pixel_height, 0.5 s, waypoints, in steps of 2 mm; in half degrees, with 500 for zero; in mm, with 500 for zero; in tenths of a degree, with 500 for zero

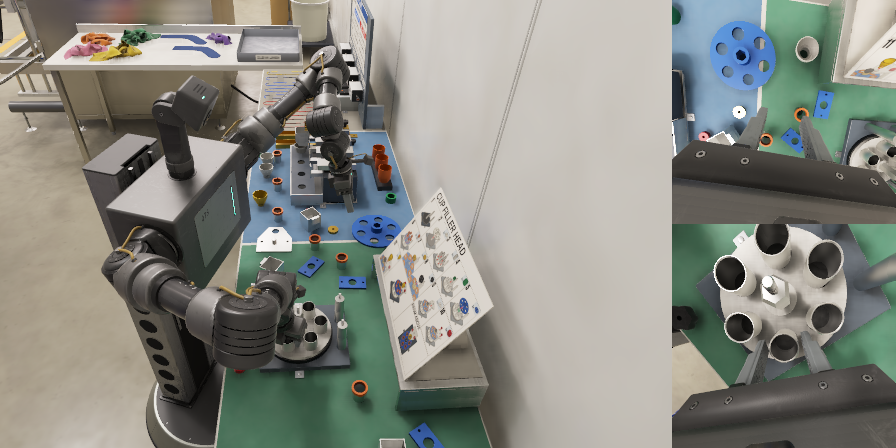R -97 999 725, 8 97 25, 95 0 -30, 46. L 71 852 1132, 25 97 -2, -5 0 -100, 46. Base. Camera 1869, 2 64 77, 100 -3 0

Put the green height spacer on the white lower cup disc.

R285334464 L359198495500491506518
